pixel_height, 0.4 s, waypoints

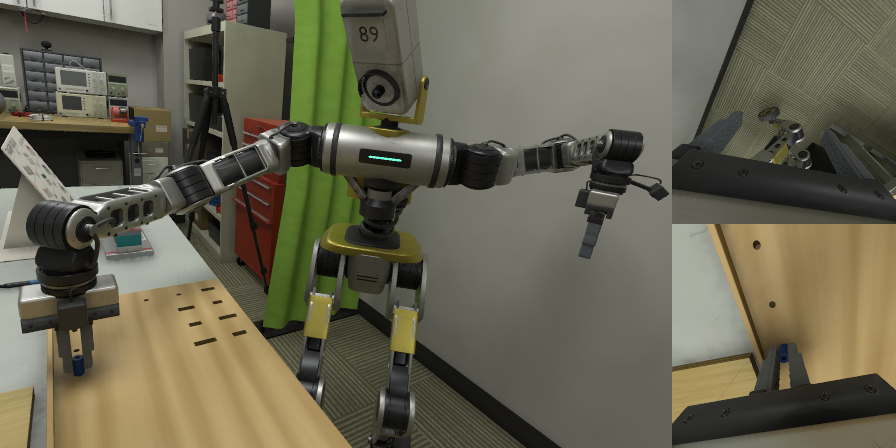R -337 402 489, 0 100 0, 83 0 56, 13. L 563 234 779, 0 100 0, -60 0 -80, 110. Base. Camera 441, 3 30 95, 99 -11 0

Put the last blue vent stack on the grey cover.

R076347058500500500487 L588244207500501500500 B500500500
